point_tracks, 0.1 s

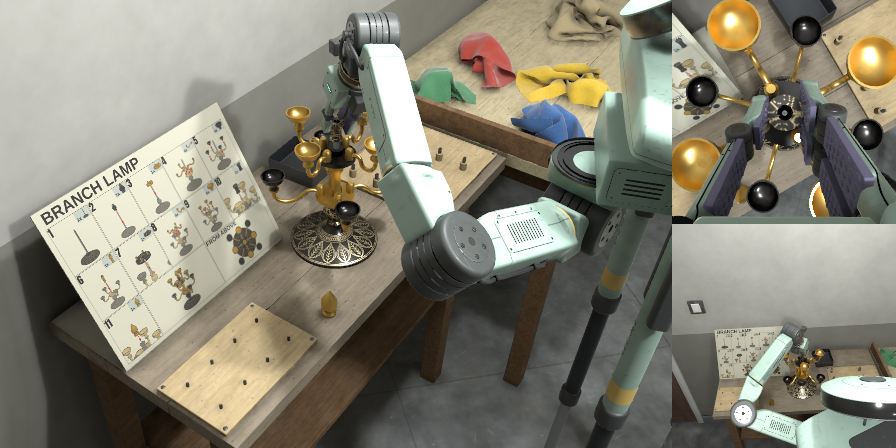R 1 -183 1324, -22 40 89, 91 -25 33, 25. Base. Camera 981, 2 -77 -64
0: (351.7, 82.4, 1.217)
1: (324.3, 123.1, 1.317)
2: (347.1, 117.8, 1.332)
base: (0.000, 0.000, 0.000)

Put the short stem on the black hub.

0: (351.4, 90.7, 1.227)
1: (326.9, 129.7, 1.328)
2: (344.1, 125.7, 1.340)
